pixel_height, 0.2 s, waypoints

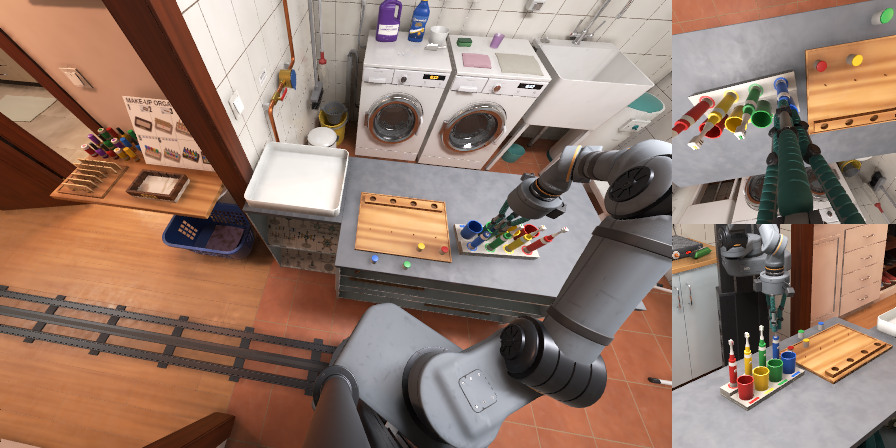R 537 661 363, 0 100 0, -90 0 -43, 13. Base. Camera 840, 0 87 50, 100 0 0

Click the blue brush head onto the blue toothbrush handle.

R494227178500500500494 B500500500
